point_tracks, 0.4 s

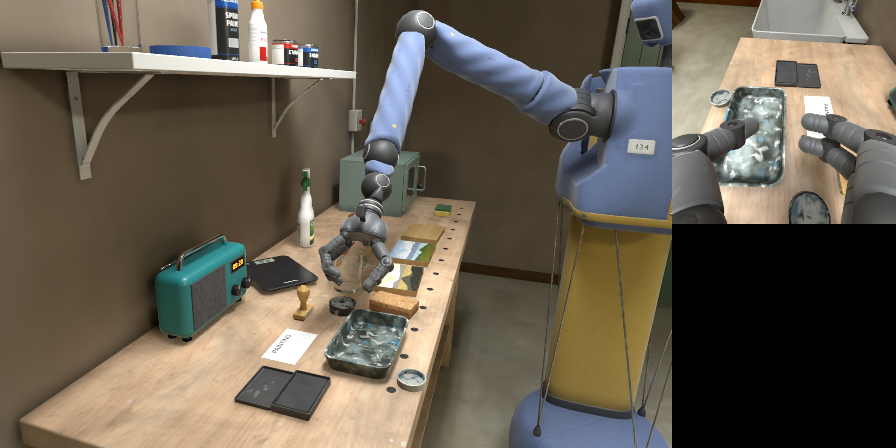R 29 128 1035, -27 83 -49, -94 -11 33, 50, tips 0 -44 171, 15 29 161, -15 29 161. Camera 547, 2 -96 -29
0: (361.5, 235.2, 1.094)
1: (363.6, 283.7, 1.024)
2: (333.2, 278.8, 1.047)
3: (0.000, -0.044, 0.171)
4: (0.015, 0.029, 0.161)
5: (-0.015, 0.029, 0.161)

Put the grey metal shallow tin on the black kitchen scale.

0: (355.6, 249.5, 1.079)
1: (352.8, 298.8, 1.011)
2: (331.6, 295.2, 1.026)
3: (0.000, -0.028, 0.158)
4: (0.015, 0.022, 0.160)
5: (-0.015, 0.022, 0.160)
